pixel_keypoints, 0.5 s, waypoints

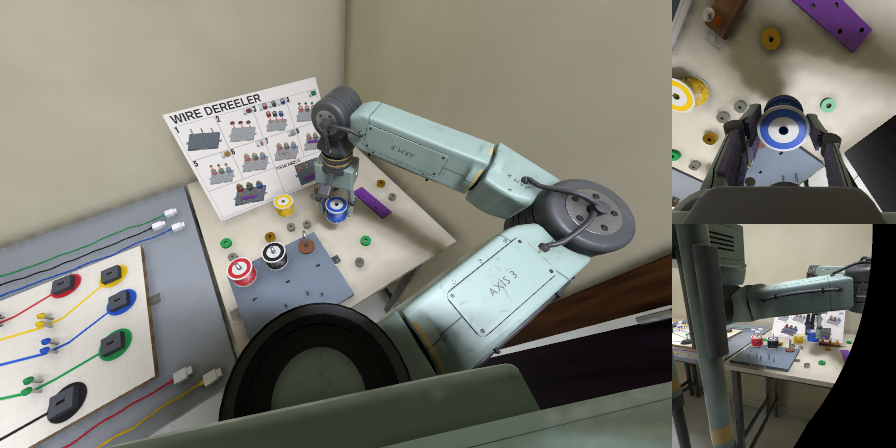R 2 -45 593, 0 59 81, 95 26 -19, 56. Base. Head -10 54. Camera 1339, 0 -59 -81

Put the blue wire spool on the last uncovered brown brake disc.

R459433370453485392480496392 B500500500
